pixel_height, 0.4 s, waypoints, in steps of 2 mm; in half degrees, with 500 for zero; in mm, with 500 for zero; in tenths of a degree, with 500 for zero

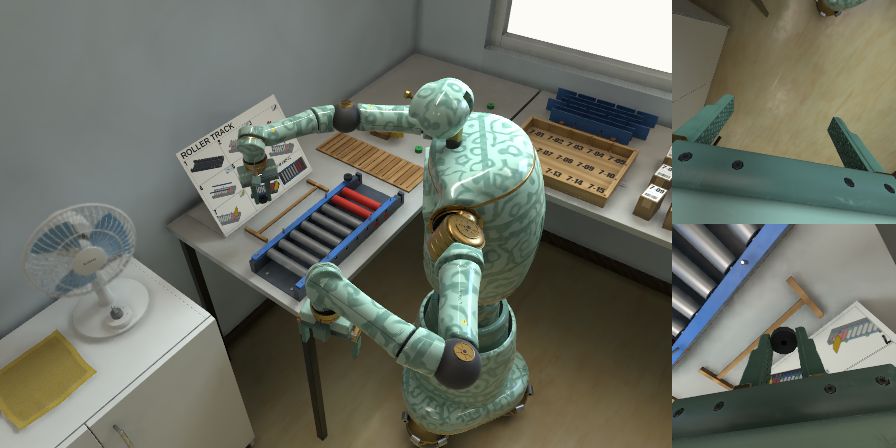R -276 1060 1251, 1 100 0, -94 1 -34, 27. L -65 1030 702, -1 100 1, 92 1 -39, 110. Base. Camera 1998, -3 69 73, 100 5 0

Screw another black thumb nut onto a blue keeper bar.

R262197469500500500473 L329343484 B499500542
